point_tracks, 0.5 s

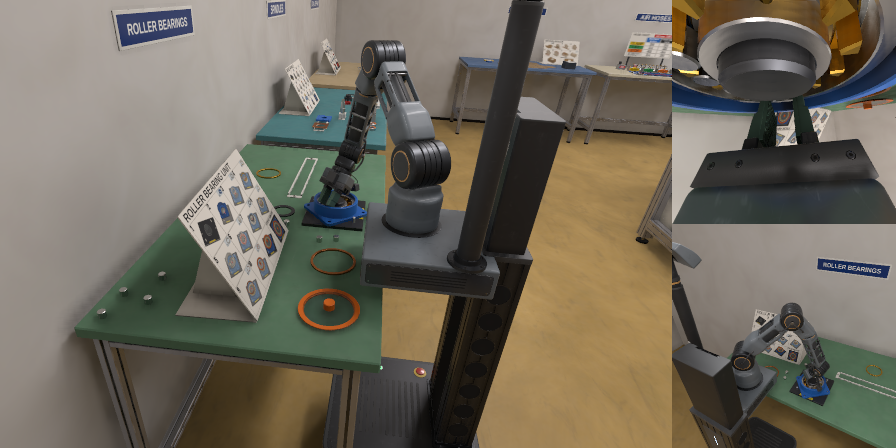R -29 -74 1386, -44 90 -4, 80 37 -48, 23. Base. Camera 677, 5 -87 -49
0: (342.0, 168.1, 1.391)
1: (320.9, 198.4, 1.397)
2: (331.3, 202.9, 1.376)
base: (0.000, 0.000, 0.000)

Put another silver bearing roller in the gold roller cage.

0: (342.1, 162.9, 1.377)
1: (321.3, 193.9, 1.380)
2: (332.1, 198.2, 1.361)
